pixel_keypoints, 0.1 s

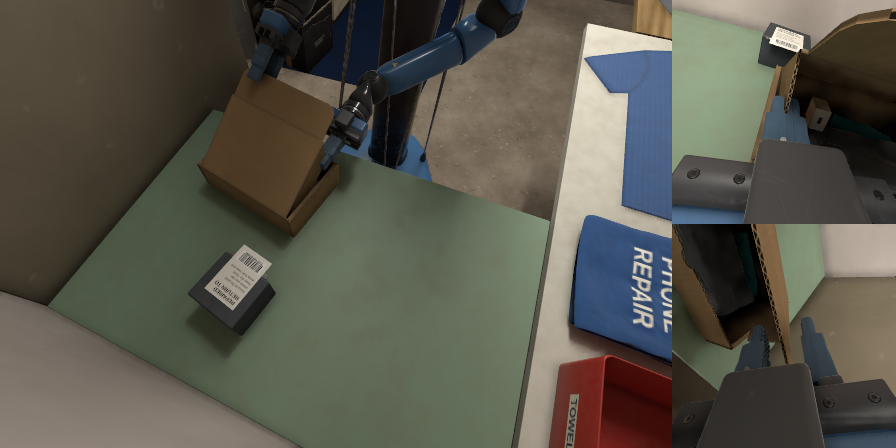R -165 -318 731, -46 87 18, -33 2 -94, 34. L -30 -138 742, -52 82 -22, -85 -49 18, 2. Base. Camera 702, -2 -47 -88

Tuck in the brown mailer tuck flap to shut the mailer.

R448202500427285478421279522 L513345500480401500491410499 B500500500
